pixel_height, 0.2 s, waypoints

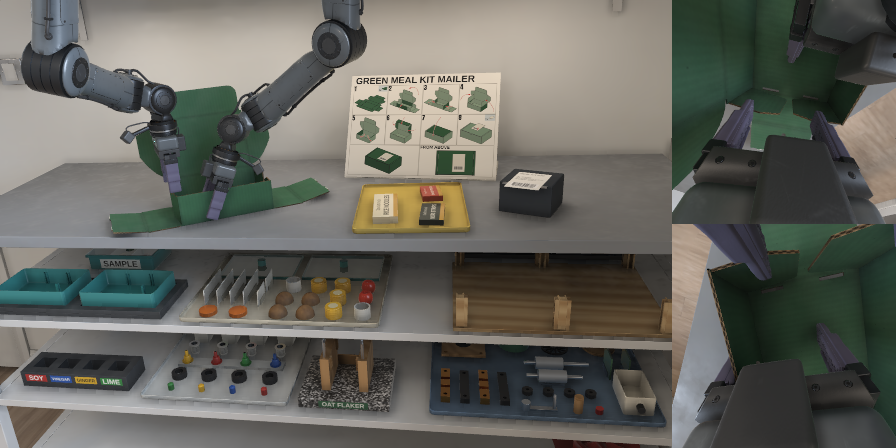R -350 514 1472, -39 91 -15, -36 0 93, 89. L -438 445 1488, -1 100 2, 38 2 -92, 83. Base. Camera 534, -2 36 93, 100 6 0

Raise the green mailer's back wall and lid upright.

R209209013500501501499 L173186080497501499496 B500500500
